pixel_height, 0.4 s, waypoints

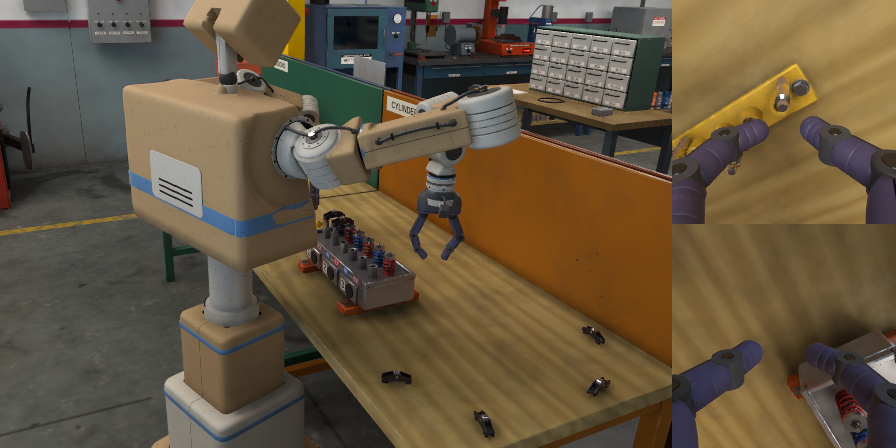R 227 548 1227, 0 100 0, -100 0 8, 28, tips 0 -22 146, 0 22 146. L -46 664 1850, 10 99 -1, 8 0 100, 20, tips 0 19 146, 0 -18 146. Base. Camera 750, 1 37 93, 100 -3 0

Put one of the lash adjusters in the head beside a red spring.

R433252202500500500499t500499500i500500500 L313213051499499500494t500497500i500503499 B500500500
